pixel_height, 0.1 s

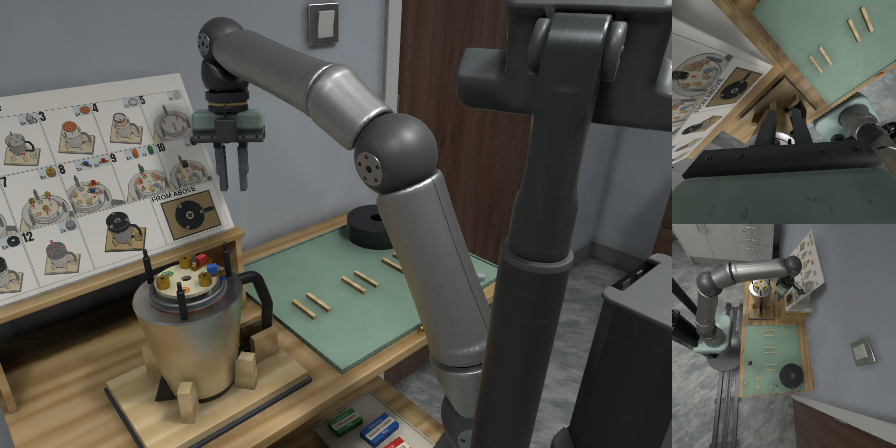R -175 336 819, 0 99 -12, 100 0 3, 22. Base. Camera 620, 0 45 89, 100 0 0

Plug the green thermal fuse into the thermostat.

R257182271492534501500
